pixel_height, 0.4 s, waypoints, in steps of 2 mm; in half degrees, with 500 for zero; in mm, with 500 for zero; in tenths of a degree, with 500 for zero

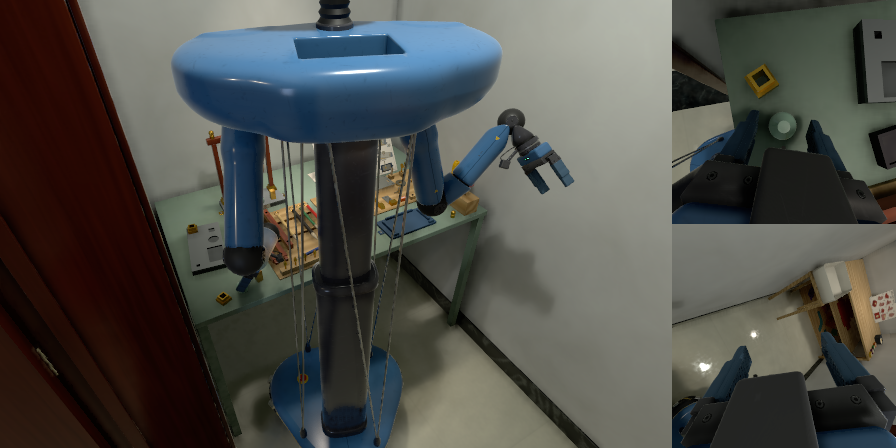R 629 629 992, 55 64 -53, 14 -70 -70, 94. L -336 1005 984, -50 86 -7, -14 0 99, 64. Base. Camera 1851, -1 61 79, 100 1 0

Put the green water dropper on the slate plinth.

R554184611 L240283413499500499500 B500500501
